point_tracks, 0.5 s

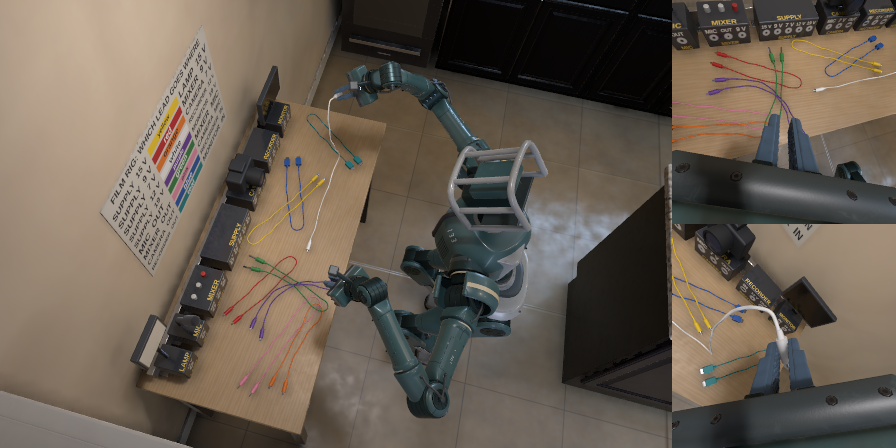R 13 -411 1633, -70 8 71, -41 -86 -31, 12. L -16 163 1459, -51 -3 86, 64 -67 36, 12. Base. Camera 2429, 2 -45 -89
0: (367.1, 82.8, 1.548)
1: (341.0, 98.0, 1.638)
2: (337.0, 88.7, 1.628)
10: (352.3, 286.1, 1.356)
11: (333.0, 276.4, 1.465)
12: (325.8, 284.4, 1.454)
base: (0.000, 0.000, 0.000)

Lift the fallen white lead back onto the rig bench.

0: (369.7, 90.0, 1.565)
1: (346.8, 106.2, 1.660)
2: (345.2, 100.2, 1.660)
10: (352.2, 286.2, 1.357)
11: (332.9, 276.5, 1.465)
12: (325.7, 284.4, 1.454)
